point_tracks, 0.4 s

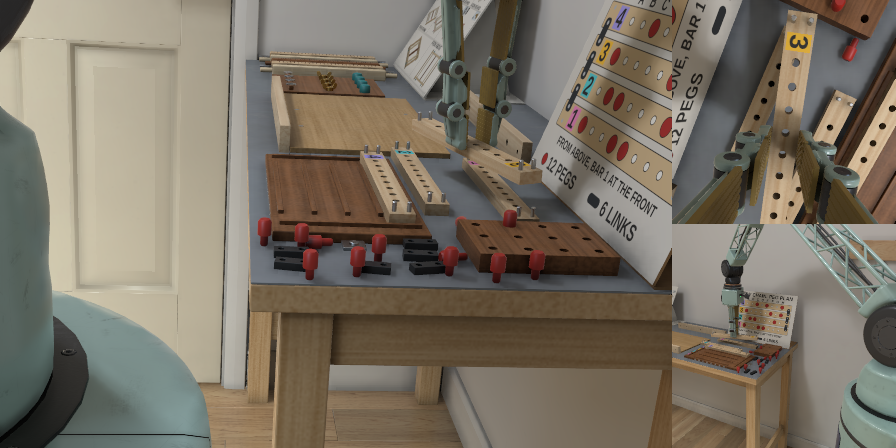R 162 -116 1132, -2 94 33, -93 10 -36, 27. Camera 327, 6 -95 -32
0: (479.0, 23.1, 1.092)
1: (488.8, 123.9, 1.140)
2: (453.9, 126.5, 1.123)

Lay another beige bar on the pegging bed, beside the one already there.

0: (398.7, 19.3, 1.069)
1: (398.9, 122.3, 1.116)
2: (391.1, 125.5, 1.099)
